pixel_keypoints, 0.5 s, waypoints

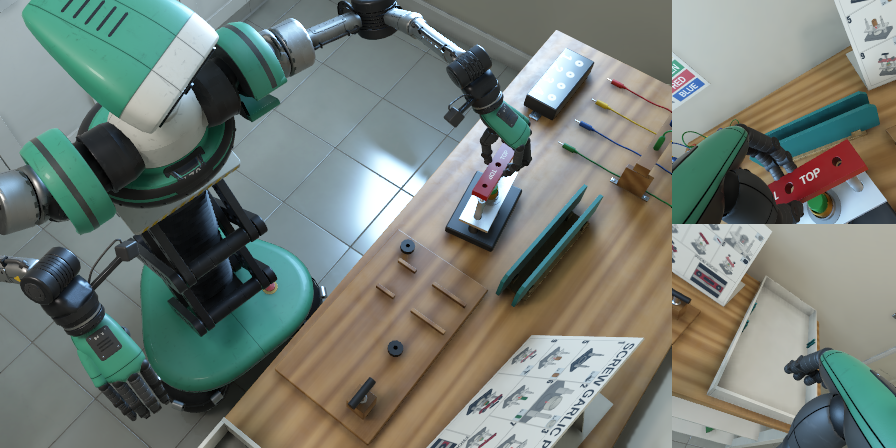R -301 226 1095, 2 50 86, 65 65 -39, 96, tips 15 -12 123, 21 106 124, 4 106 125, -13 107 122, -28 104 102. L 321 -118 1403, 0 56 83, -87 -40 27, 26, tips 15 -25 125, 26 -65 126, 6 -66 125, -10 -43 56, -22 -42 51. Base. Camera 2223, -2 -50 -86

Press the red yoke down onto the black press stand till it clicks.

R282677500284679500325761500 L673353508653409506667419509t507461483i495521492m499518492r500500500l501501501
